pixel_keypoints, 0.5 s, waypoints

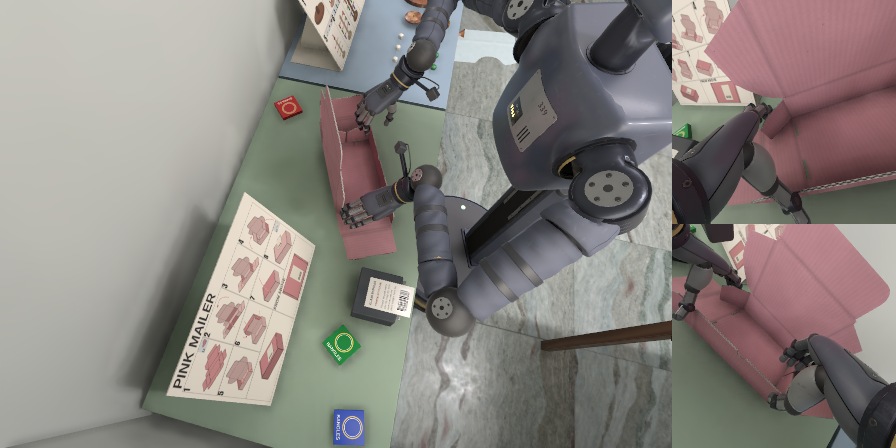R 117 -284 1039, -3 42 91, -91 37 -20, 51, tips 15 14 124, 22 80 126, 4 80 125, -12 81 122, -27 83 109. L 97 -56 1026, -7 13 99, 93 -34 11, 96, tips 15 37 106, 21 -130 107, 3 -131 108, -13 -131 104, -31 -123 85. Base. Camera 973, 1 -39 -92

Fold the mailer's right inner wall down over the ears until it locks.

R539271492542314496524334481t500501500i500499500m500500500r500500500 L540457503550460503514481502t500500500i501502501m500500500r500501501l500499498 B500500500
